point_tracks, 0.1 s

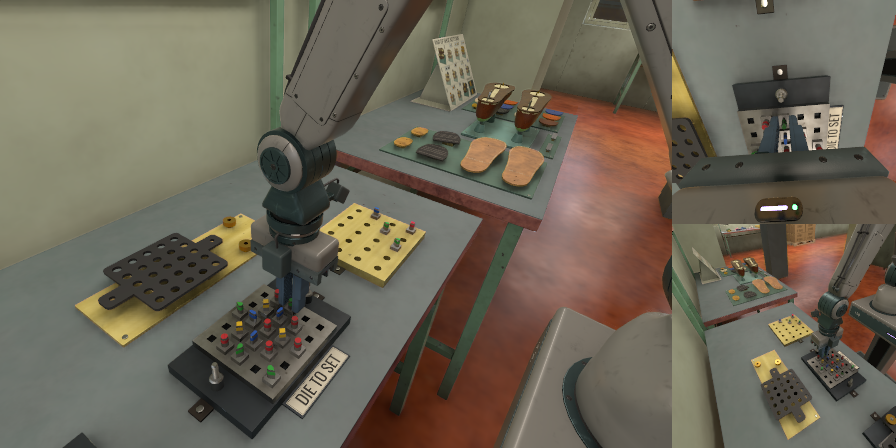R -64 108 544, -9 83 55, 84 36 -41, 14. Base. Camera 448, 9 -83 -55
0: (293.4, 230.0, 0.478)
1: (281.9, 292.6, 0.551)
2: (300.3, 303.1, 0.537)
base: (0.000, 0.000, 0.000)

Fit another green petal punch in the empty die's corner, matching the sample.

0: (293.5, 227.5, 0.476)
1: (281.9, 290.7, 0.549)
2: (300.4, 301.1, 0.535)
